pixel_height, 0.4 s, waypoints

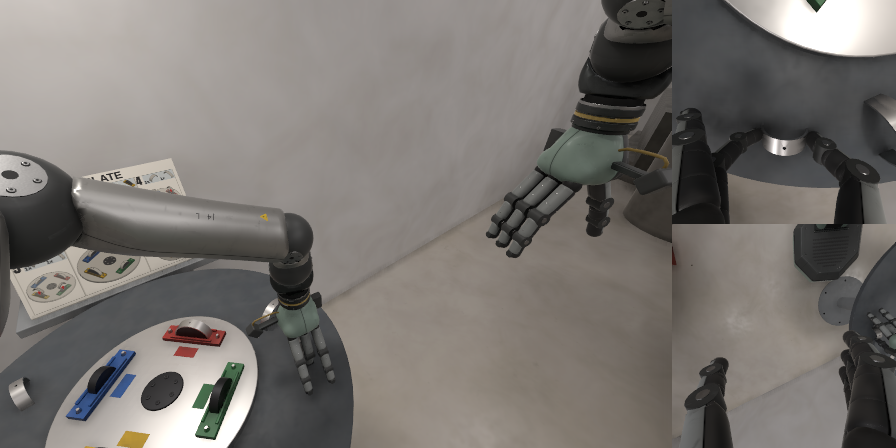R 308 242 349, 0 100 -1, -98 0 -18, 126, tips 0 -75 145, 23 74 147, 0 74 147, -23 74 147. L -78 566 388, 0 100 0, -50 0 87, 47, tips 0 34 145, 23 -93 137, 0 -31 146, -23 -96 134. Base. Camera 584, 0 55 84, 100 0 0

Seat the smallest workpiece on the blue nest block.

R550231341500500500500 L299344019501500500485t500489498i500506504m500515496r500511507 B500500500
